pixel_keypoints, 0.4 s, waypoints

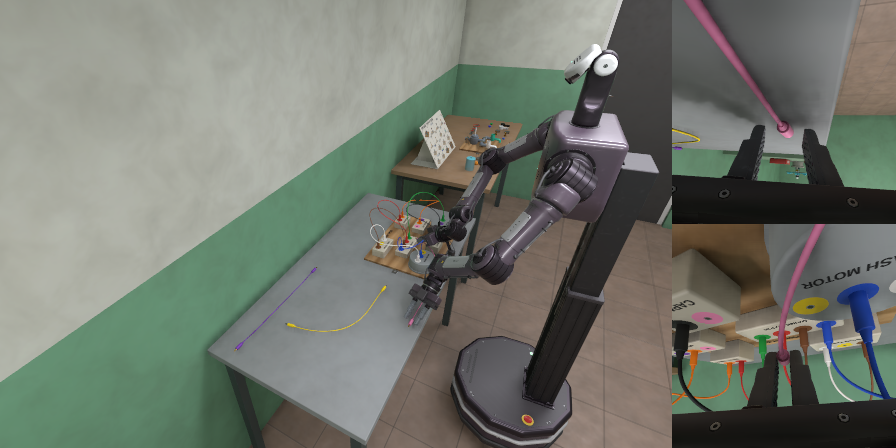R 382 69 1657, -47 19 86, -77 38 -51, 11. L 285 355 1383, -54 83 -11, 70 37 -61, 36. Base. Camera 1095, -4 -83 -56

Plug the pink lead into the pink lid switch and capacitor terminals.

R602515500584520498582522502 L591600501579644507570637497
